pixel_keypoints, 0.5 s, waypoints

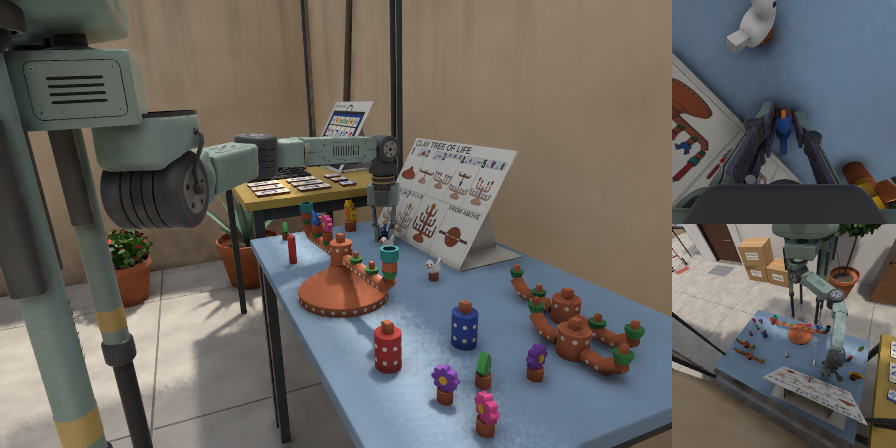R 136 32 1208, 5 95 30, -97 -2 24, 25. Base. Camera 408, -5 -96 -29

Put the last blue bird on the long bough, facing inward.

R546454500552516501542515498 B500500500
